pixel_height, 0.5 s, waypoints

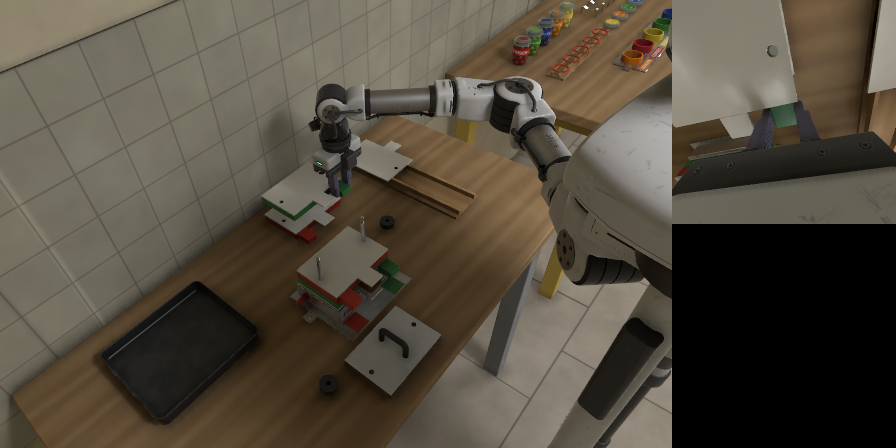R -44 769 901, 2 100 -1, 67 0 74, 29. Base. Camera 856, -5 70 71, 100 7 0

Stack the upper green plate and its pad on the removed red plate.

R339200034501500501471 B500500500
